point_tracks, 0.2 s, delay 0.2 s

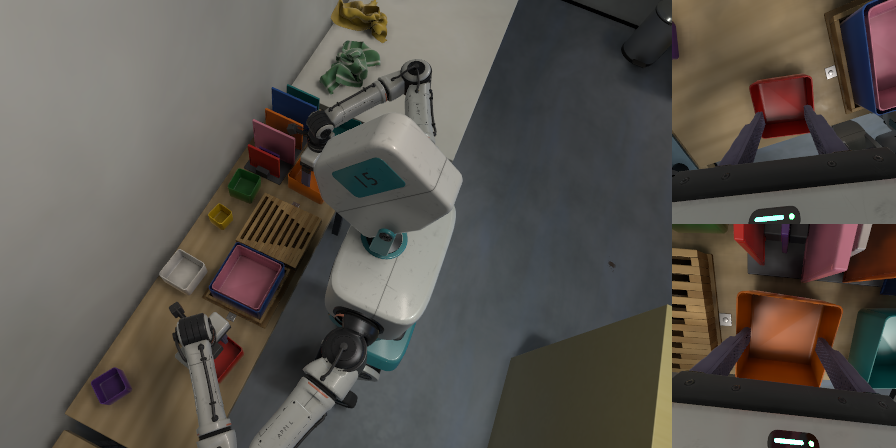R -69 -166 1470, -10 43 90, 48 -77 42, 107. L -320 331 1155, -10 43 90, 59 -70 40, 65. Base. Camera 2172, 10 -43 -90
0: (316.2, 152.1, 1.362)
1: (304.2, 187.1, 1.443)
2: (323.5, 159.2, 1.497)
10: (204.4, 341.8, 1.047)
11: (223.2, 337.1, 1.172)
12: (200.2, 364.0, 1.138)
base: (0.000, 0.000, 0.000)

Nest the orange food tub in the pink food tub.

0: (316.3, 150.8, 1.356)
1: (303.7, 186.9, 1.435)
2: (324.2, 157.2, 1.492)
10: (204.4, 341.7, 1.047)
11: (223.3, 337.0, 1.172)
12: (200.2, 363.9, 1.138)
